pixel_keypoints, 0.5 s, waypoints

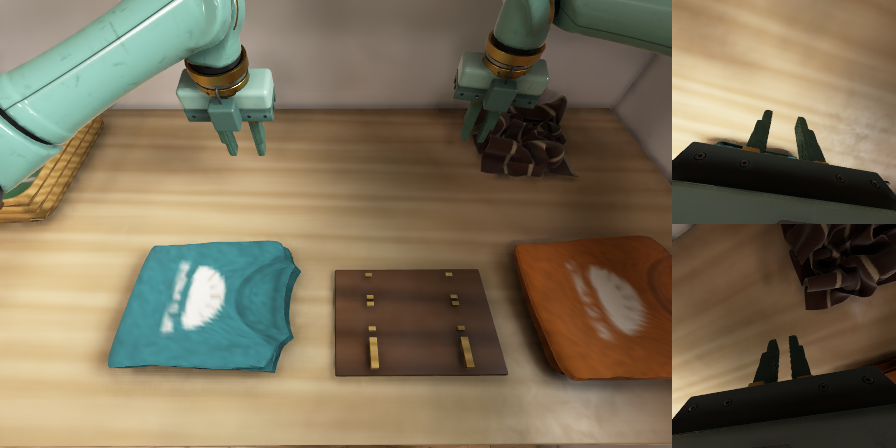R 228 -151 542, 0 53 85, 98 17 -11, 16. L -138 -120 507, -1 47 88, 100 -1 1, 33. Base. Head 0 54. Camera 1236, 0 -58 -81

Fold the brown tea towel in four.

R668260500 L387284500 B500454500
